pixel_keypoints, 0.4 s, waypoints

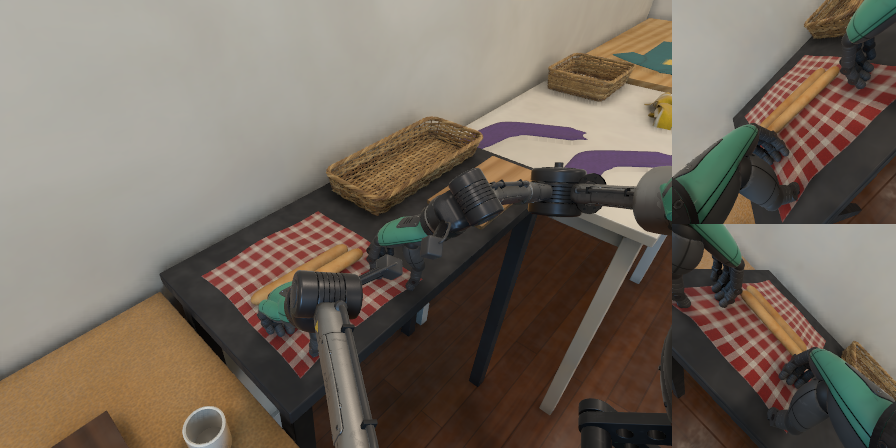R 102 92 760, 2 79 61, -84 -32 44, 42, tips 15 17 125, 21 75 125, 4 75 125, -12 76 122, -27 77 109. L -47 170 665, 3 79 62, 52 52 -68, 40, tips 15 -19 124, 21 -74 125, 3 -74 125, -12 -75 122, -27 -77 109. Base. Camera 1396, -2 -79 -61

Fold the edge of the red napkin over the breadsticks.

R561500506569588509544572502t500506499i500495500m500494500r500492500l500494500 L461588508475687512460654500t500495500i500506500m501507500r500508500l500508500 B500500500
